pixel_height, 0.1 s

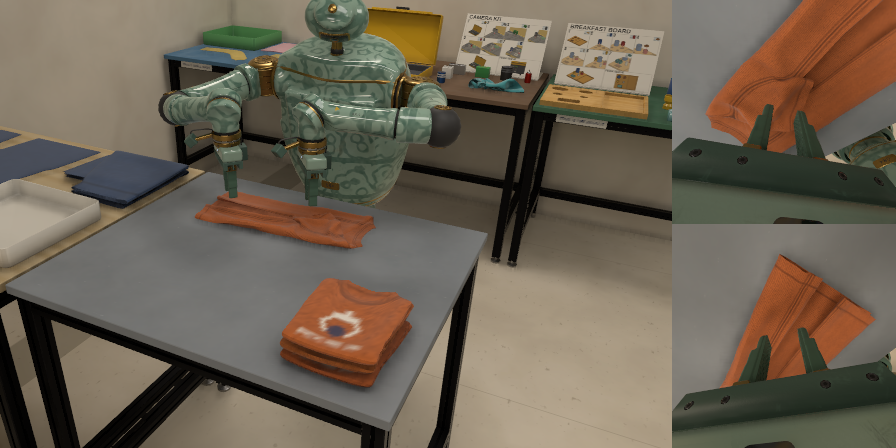R -245 609 1367, 2 100 1, -36 0 93, 36. L -44 607 1323, 0 100 -1, -26 1 97, 28. Base. Camera 686, 1 45 89, 100 -3 0

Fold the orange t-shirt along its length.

R221188079500484500496 L301192081500484501500 B500500500
